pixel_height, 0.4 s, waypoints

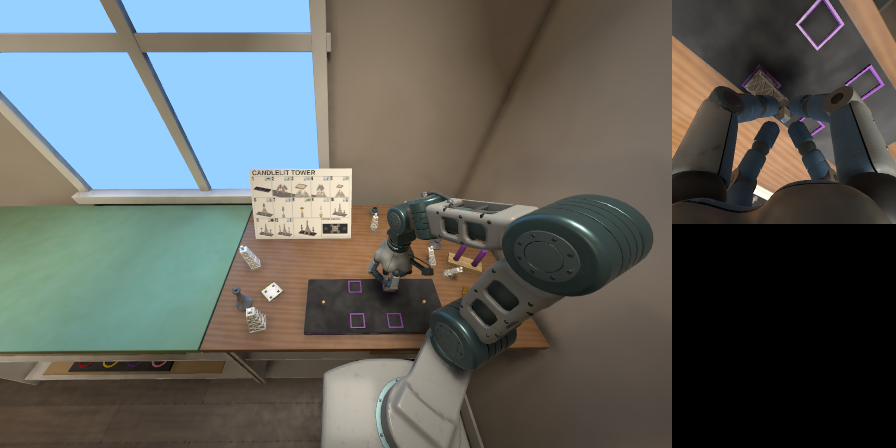R 163 622 382, -2 100 0, -100 -2 -1, 22, tips 0 -21 157, 21 0 157, 0 20 157, -21 0 157. Base. Head 0 45. Camera 753, 0 71 71, 100 0 0

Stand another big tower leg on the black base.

R406274155499537500510t500495500i505500500m500505500r495500500 B500500500
